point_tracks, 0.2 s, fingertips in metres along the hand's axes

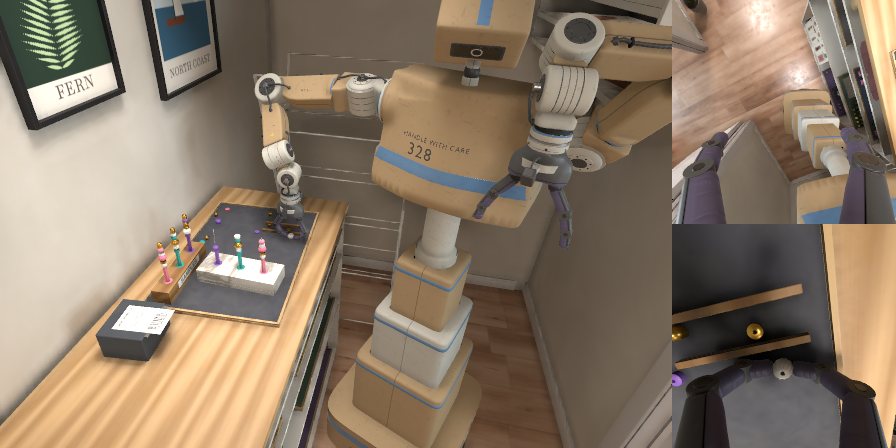R -149 50 1381, -4 84 54, 92 24 -32, 17, tips 0 -18 129, 0 15 130. L 325 3 731, -3 84 54, -82 -33 46, 126, tips 0 75 146, 0 -74 147. Base. Camera 806, 4 -84 -54
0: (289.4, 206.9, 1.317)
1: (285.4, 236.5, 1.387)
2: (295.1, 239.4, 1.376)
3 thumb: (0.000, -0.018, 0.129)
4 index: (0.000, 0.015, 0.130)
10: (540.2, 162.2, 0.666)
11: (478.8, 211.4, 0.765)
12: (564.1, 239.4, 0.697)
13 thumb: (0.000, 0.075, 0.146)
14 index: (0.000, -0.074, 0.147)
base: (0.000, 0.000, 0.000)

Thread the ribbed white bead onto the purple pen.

0: (290.1, 203.2, 1.296)
1: (288.0, 234.0, 1.364)
2: (293.9, 235.8, 1.357)
3 thumb: (0.000, -0.017, 0.129)
4 index: (0.000, 0.011, 0.129)
10: (540.5, 162.2, 0.666)
11: (479.0, 211.3, 0.765)
12: (564.3, 239.4, 0.697)
